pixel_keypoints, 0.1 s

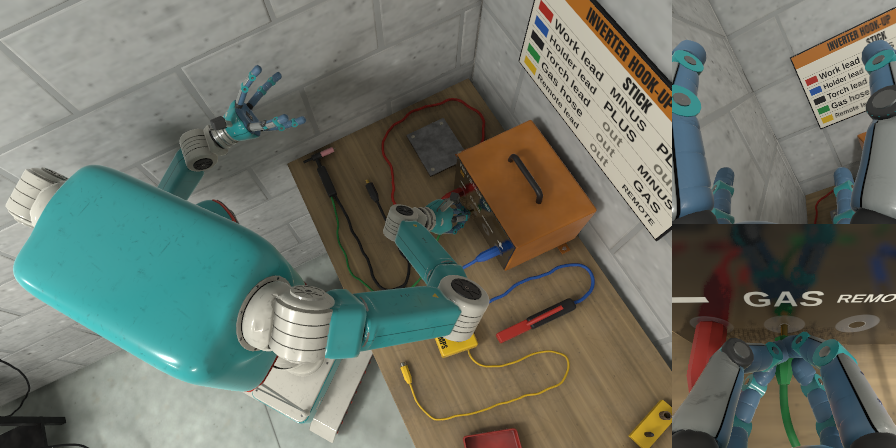R 324 -28 1279, 82 -13 56, -2 97 25, 5, tips 0 -3 120, 6 0 123, 0 15 121, -15 0 121. L -112 -253 1001, 84 -45 -30, 16 74 -66, 126, tips 0 73 123, 73 0 123, 0 -73 123, -73 0 123. Base. Camera 1291, -17 -36 -92

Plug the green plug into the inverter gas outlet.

R594490500628476501627485499t500518487i469500473m500472481r528500481 L397355500446342500440280500 B500500500
